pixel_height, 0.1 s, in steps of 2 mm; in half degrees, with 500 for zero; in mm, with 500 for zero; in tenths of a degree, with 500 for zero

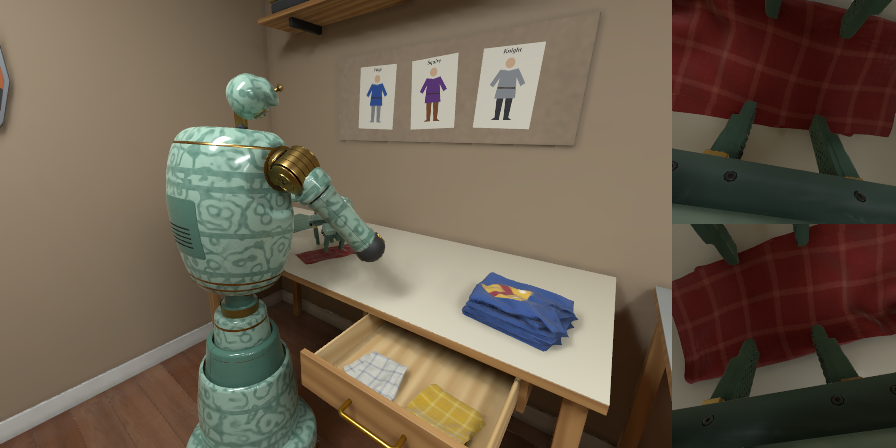R -15 477 1240, -15 93 34, 92 0 40, 55. L -53 478 1331, 11 96 -26, -91 0 -41, 55. Base. Camera 1320, 0 29 96, 100 1 0

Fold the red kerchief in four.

R332250415500501500500 L324243415500501500500 B500500500
